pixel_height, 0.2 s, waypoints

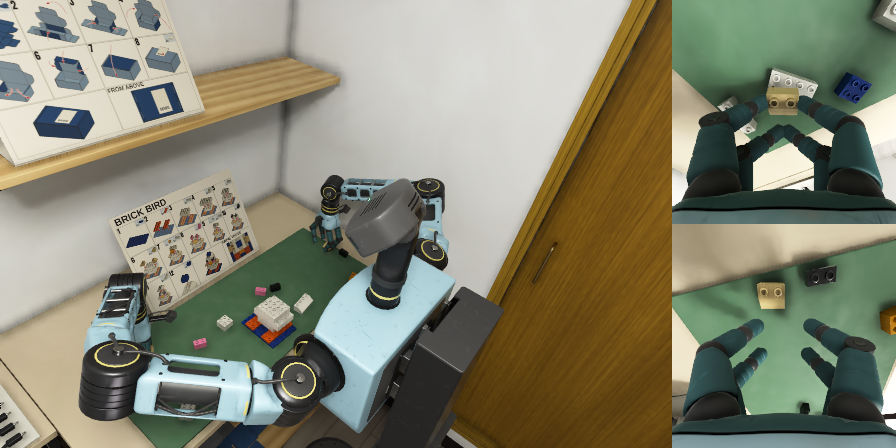R 93 961 1185, 0 100 -1, 65 0 -76, 40, tips 19 -28 131, 19 28 131, -19 28 131, -19 -28 131. L -350 952 673, -1 100 0, 32 0 -95, 25, tips 18 19 130, 19 -22 131, -19 -5 128, -19 5 128. Base. Camera 1027, 8 59 80, 99 -14 0

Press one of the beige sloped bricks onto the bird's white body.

R326238061501502500501t500500500i500501501m500500500r500500500 L165336085500522499485t500477490i500537479m500529479r500472478 B500500500
